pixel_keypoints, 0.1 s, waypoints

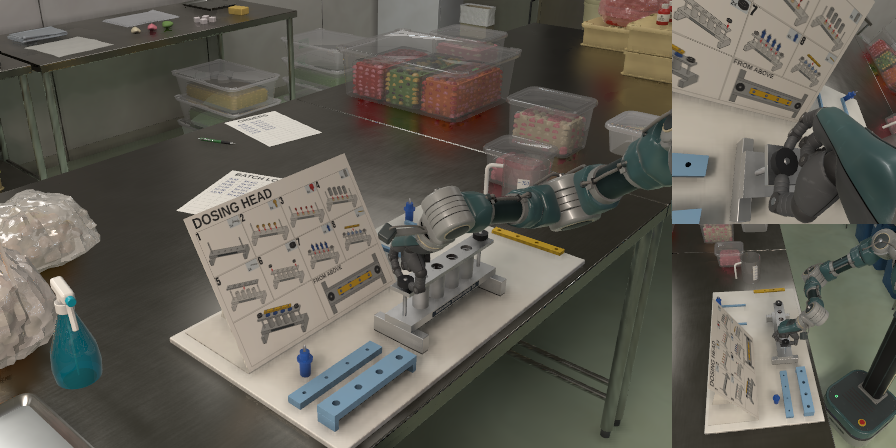R 131 115 1388, 0 89 46, -37 -42 83, 16, tips 14 25 107, 18 67 108, 6 45 63, -9 42 56, -22 42 50. Base. Camera 861, -1 -89 -45

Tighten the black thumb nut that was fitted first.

R569505500573598498562581503t500493500i499508500m500499503r500500503l500499502 B500500500
